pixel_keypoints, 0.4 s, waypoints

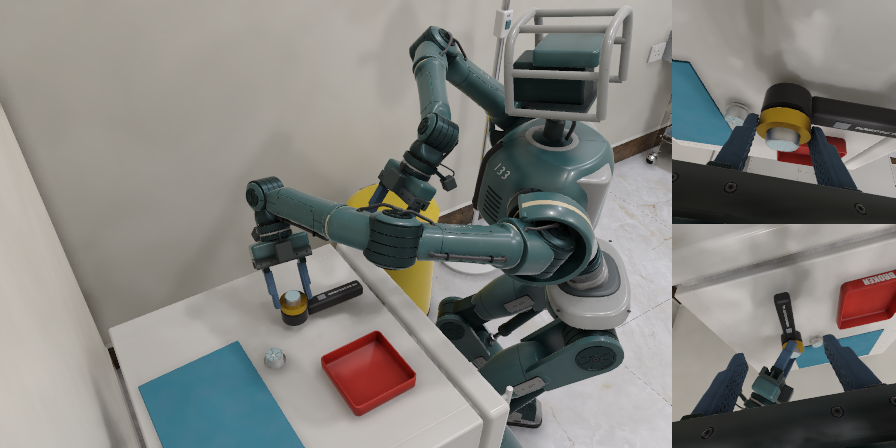R 89 3 1153, -48 82 30, 48 54 -69, 80. L -85 144 1148, 24 97 8, 93 -25 27, 53. Base. Camera 892, -3 -78 -62

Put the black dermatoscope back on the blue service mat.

R576424500531481500558522500 L436508465459599457427605469 B500500500
